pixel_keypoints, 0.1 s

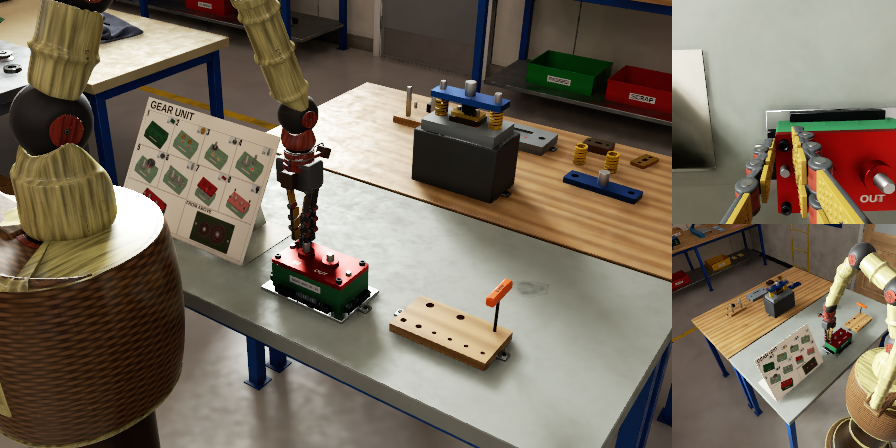R -75 20 1738, 0 87 50, 82 29 -50, 19. Base. Camera 981, 0 -87 -50

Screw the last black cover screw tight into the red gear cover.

R463438499457509496473513502 B500500500
